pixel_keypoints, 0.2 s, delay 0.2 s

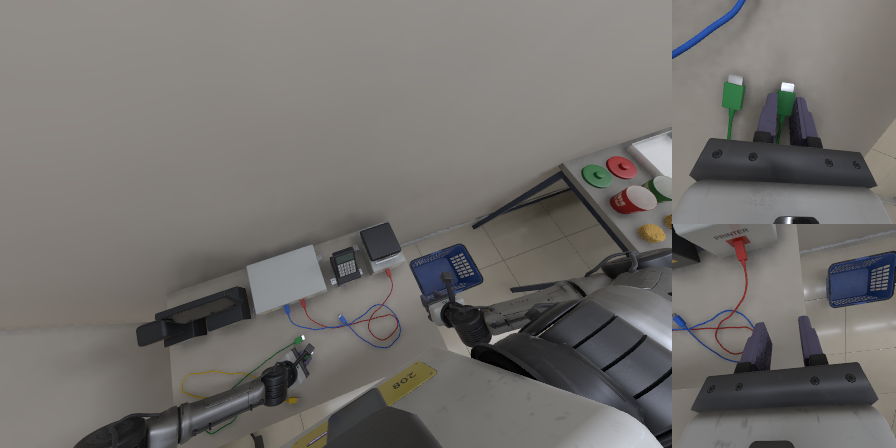R 308 244 725, -14 -5 99, 95 -30 12, 36. L -112 470 790, 35 11 93, 56 77 -30, 19. Camera 925, 0 -36 -93

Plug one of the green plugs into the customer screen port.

R618635500 L444730436466705450463696443
